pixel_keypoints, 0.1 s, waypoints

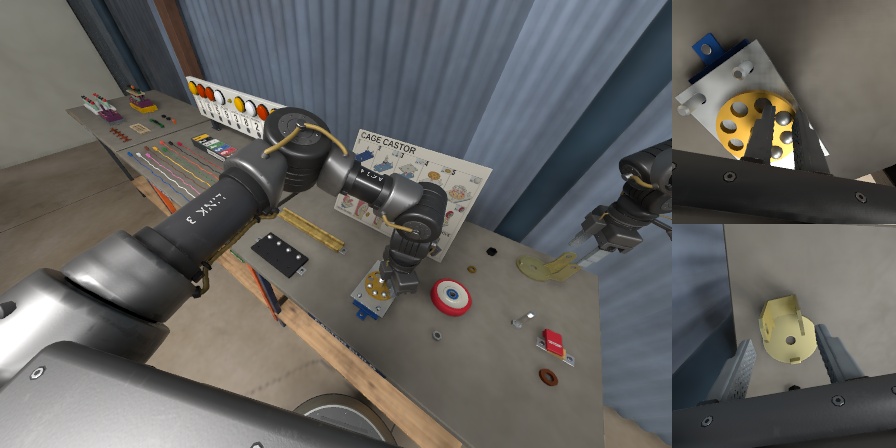R 656 77 602, 0 70 72, -38 67 -64, 60. L 150 172 598, 0 70 72, 12 71 -69, 19. Base. Camera 595, 0 -70 -72

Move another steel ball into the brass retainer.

R781494499 L566550478558600481554580481 B500500501
